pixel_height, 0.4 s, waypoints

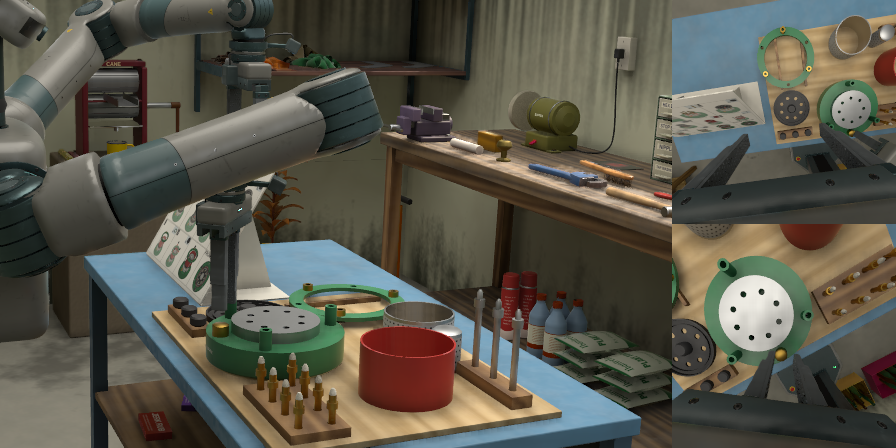R -163 519 1705, 0 100 0, -26 0 -97, 33. L -155 321 2000, 0 100 0, 40 0 -92, 128. Base. Camera 646, 1 22 98, 100 -4 0

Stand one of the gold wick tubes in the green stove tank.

R264312128500498500496 L245150325500500500500 B500500500
